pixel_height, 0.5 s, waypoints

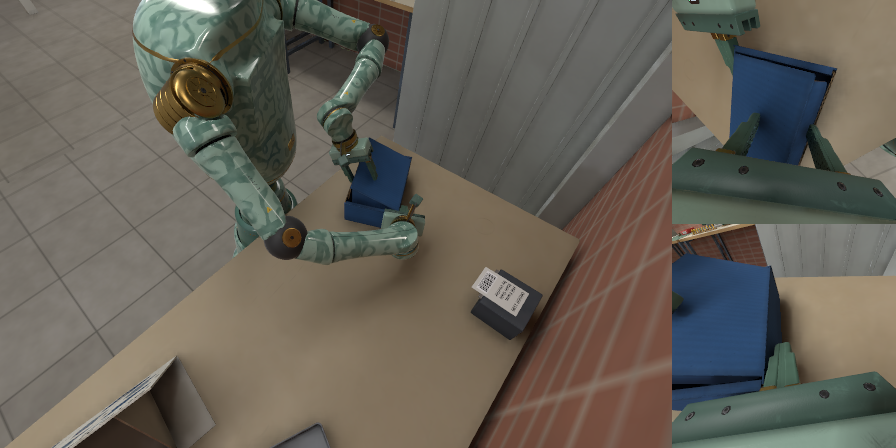R 188 782 610, 19 50 84, 97 1 -23, 0. L 66 715 687, 38 92 -11, -88 39 26, 65. Base. Camera 836, -2 81 58, 100 2 0

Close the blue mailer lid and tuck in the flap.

R403209054 L362176118499500499499 B500500500
